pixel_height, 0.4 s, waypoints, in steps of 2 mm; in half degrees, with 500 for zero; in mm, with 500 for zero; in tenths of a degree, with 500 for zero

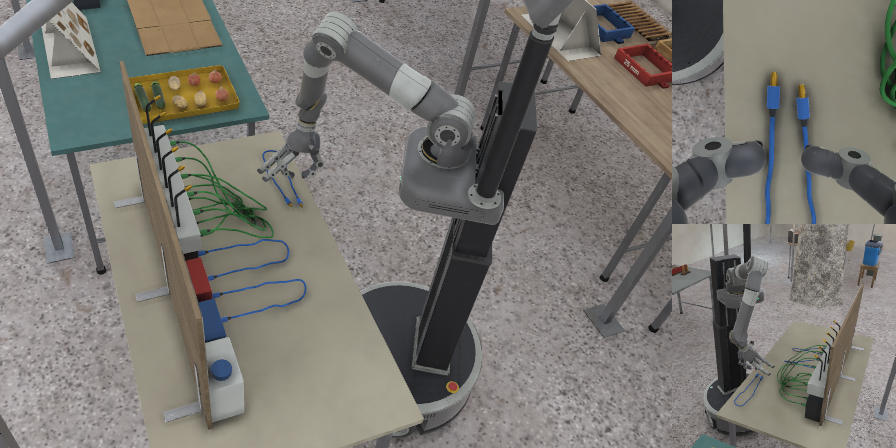R 12 1566 1661, -10 95 -31, -92 -20 -33, 26, tips 0 -26 158, 30 124 157, 0 23 160, -30 123 159. Base. Camera 2454, 7 73 68, 100 -9 0

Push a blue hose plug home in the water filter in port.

R299180432503504503501t500500500i500500500m500500500r500502498 B500500500
